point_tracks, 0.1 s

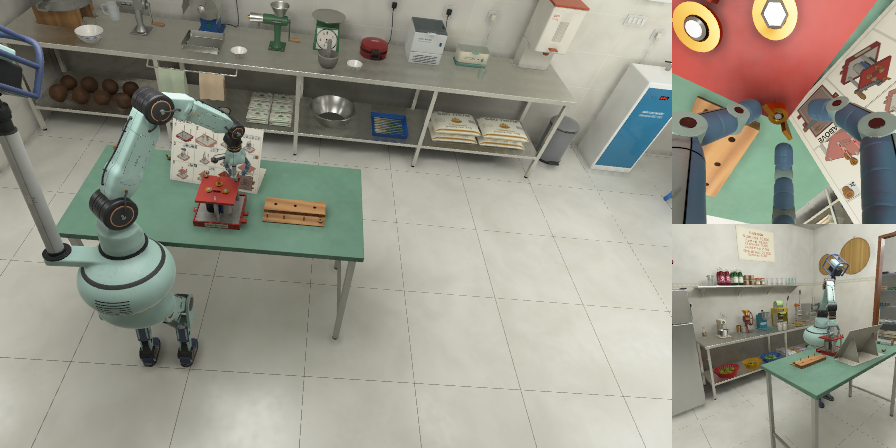R -434 -216 1872, -12 63 77, -1 -77 64, 45, tips 0 -30 146, 27 16 146, -26 15 146. Base. Camera 1437, 11 -68 -73
0: (233.8, 152.6, 1.780)
1: (234.5, 178.8, 1.851)
2: (236.6, 168.3, 1.893)
3: (0.000, -0.030, 0.146)
4: (0.027, 0.016, 0.146)
5: (-0.026, 0.015, 0.146)
base: (0.000, 0.000, 0.000)

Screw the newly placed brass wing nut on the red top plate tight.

0: (232.0, 150.9, 1.781)
1: (232.7, 176.8, 1.854)
2: (235.0, 166.2, 1.894)
5: (-0.027, 0.015, 0.146)
